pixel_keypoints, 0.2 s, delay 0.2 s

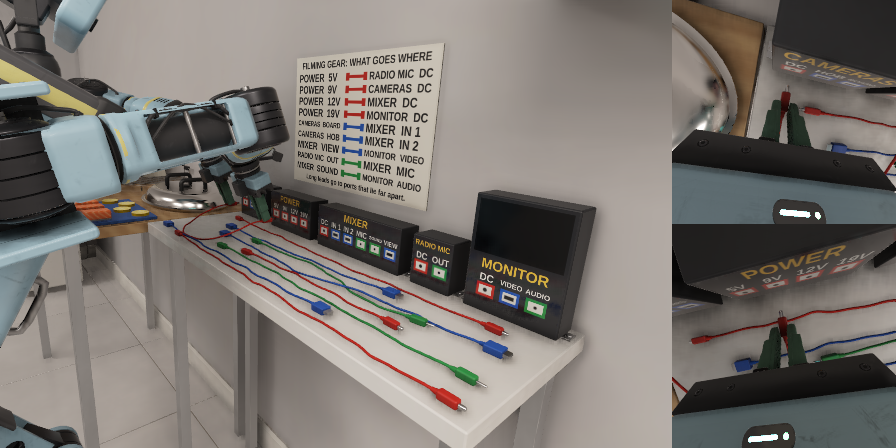R -188 -23 1077, 22 85 48, 67 23 -71, 11. L -319 -73 1233, 24 85 47, 66 21 -72, 11. Base. Camera 309, 5 -97 -25

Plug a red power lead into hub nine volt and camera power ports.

R418421511431482506435484513 L381408505398463509394462502 B500500500
